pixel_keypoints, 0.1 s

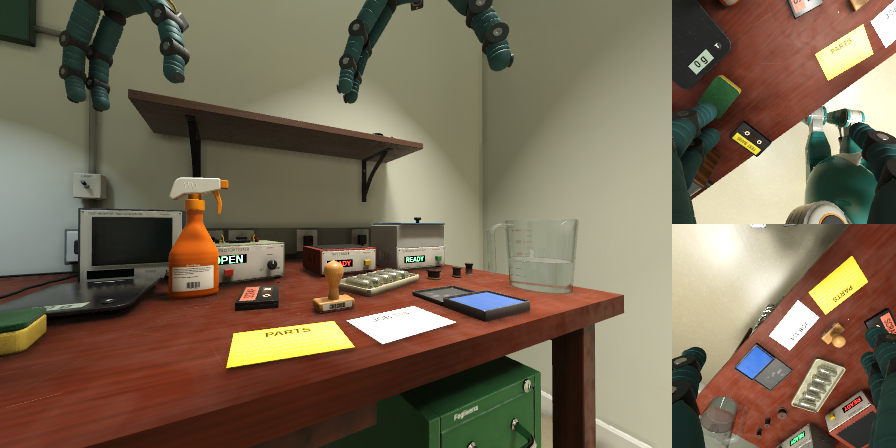R 83 -159 256, 0 100 -1, -94 0 34, 126, tips 0 -75 146, 12 74 147, -12 74 147. L -226 -156 267, 6 100 0, 96 -5 -28, 110, tips 0 64 146, 12 -63 147, -12 -63 147. Camera 133, 0 -100 1

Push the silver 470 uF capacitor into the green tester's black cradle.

R578119500 L304165535369302579288343520t500493500i500511500m500511500
